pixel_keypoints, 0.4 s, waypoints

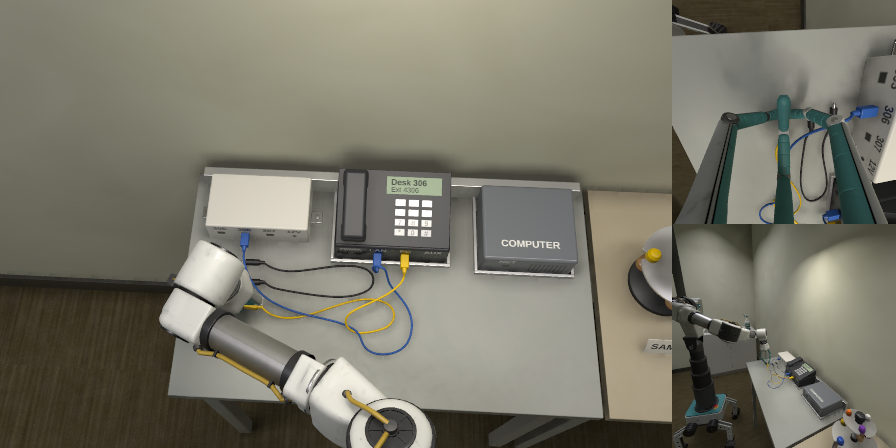R -173 147 1283, 2 27 96, 60 -77 20, 24, tips 0 -7 200, 7 8 201, 33 -19 151. Base. Camera 1248, -1 -40 -92

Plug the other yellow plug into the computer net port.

R392626490398650492408631490t500509497i494487496m500500500 B500500500
